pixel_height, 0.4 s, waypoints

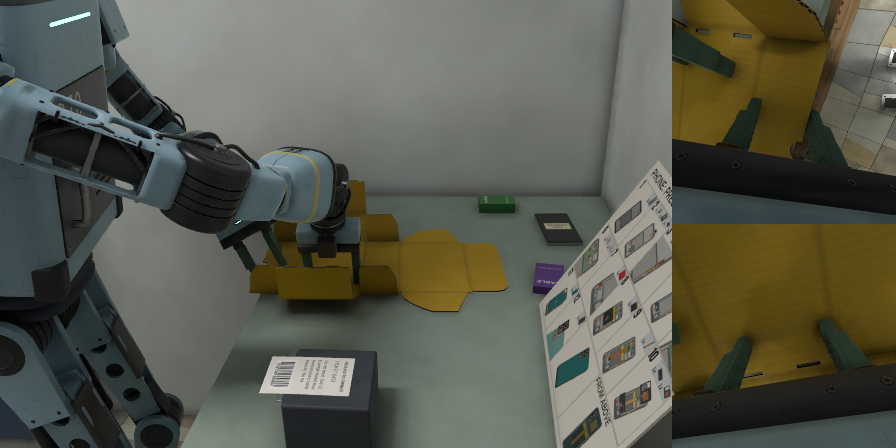R -39 560 1016, 2 98 17, 99 0 -11, 76. L -167 561 1066, 43 84 -33, -87 48 8, 50. Base. Camera 577, -3 41 91, 100 6 0

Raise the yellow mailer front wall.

R333282002500500500500 L277254042486507521499 B500500500
